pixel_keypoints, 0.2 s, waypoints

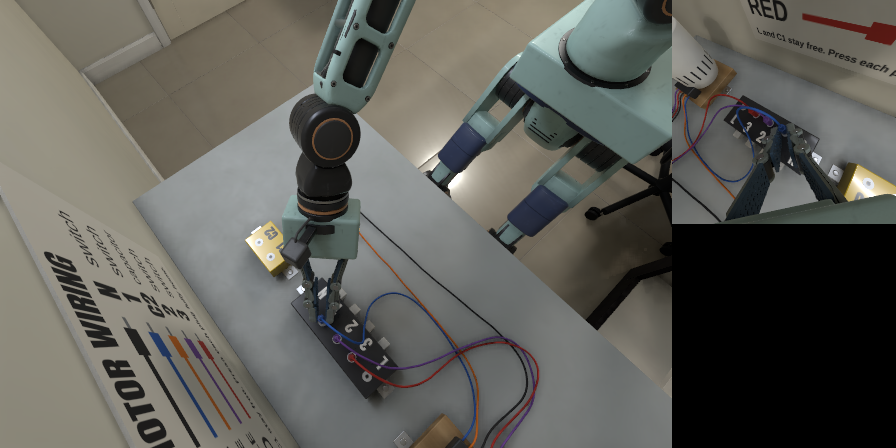R -22 131 529, -3 84 54, -100 -7 5, 11. Camera 620, -2 -39 -92

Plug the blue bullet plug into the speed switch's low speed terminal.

R487535519492626517479625516
